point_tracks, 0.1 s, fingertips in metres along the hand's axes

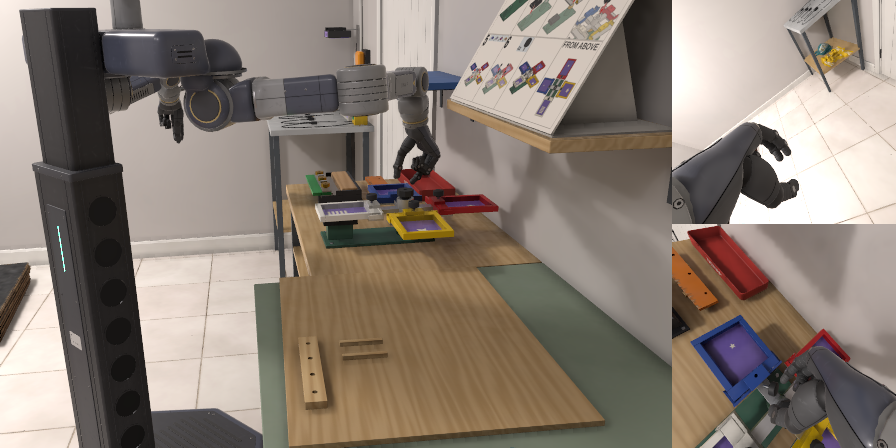R 172 -115 1586, -40 89 24, 82 24 52, 21, tips 15 20 124, 16 69 125, 6 44 73, -10 40 65, -21 39 59. L -500 -275 2076, 2 95 30, 23 29 -93, 34, tips 15 -22 124, 24 -71 125, 6 -71 125, -10 -41 66, -21 -39 60. Base. Camera 517, -2 -95 -31
0: (427.3, 130.2, 1.558)
1: (399.3, 173.3, 1.576)
2: (412.3, 177.9, 1.597)
3 thumb: (0.015, 0.020, 0.124)
4 index: (0.016, 0.069, 0.125)
5 middle: (0.006, 0.044, 0.073)
6 ring: (-0.010, 0.040, 0.065)
7 little: (-0.021, 0.039, 0.059)
10: (173.9, 98.2, 2.040)
11: (177.4, 137.9, 2.051)
12: (177.3, 135.1, 2.101)
13 thumb: (0.015, -0.022, 0.124)
14 index: (0.024, -0.071, 0.125)
15 middle: (0.006, -0.071, 0.125)
16 ring: (-0.010, -0.041, 0.066)
17 little: (-0.021, -0.039, 0.060)
base: (0.000, 0.000, 0.000)

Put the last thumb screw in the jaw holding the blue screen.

0: (427.0, 132.1, 1.560)
1: (399.7, 175.4, 1.578)
2: (411.3, 179.5, 1.597)
3 thumb: (0.015, 0.024, 0.124)
4 index: (0.015, 0.069, 0.125)
5 middle: (0.007, 0.044, 0.074)
6 ring: (-0.010, 0.040, 0.066)
7 little: (-0.021, 0.039, 0.060)
10: (173.8, 98.2, 2.041)
11: (177.3, 137.9, 2.051)
12: (177.3, 135.1, 2.101)
